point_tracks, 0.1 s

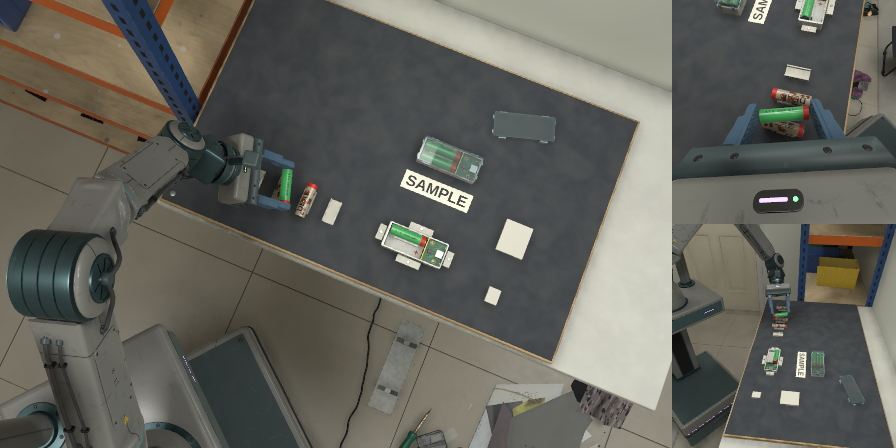R -90 -67 1302, 68 21 70, -8 97 -21, 64. Camera 1347, 0 -18 -98
0: (228.4, 165.9, 1.218)
1: (285.0, 160.8, 1.311)
2: (280.3, 207.5, 1.293)

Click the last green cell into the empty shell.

0: (245.7, 182.9, 1.212)
1: (297.6, 171.1, 1.306)
2: (301.1, 211.9, 1.291)
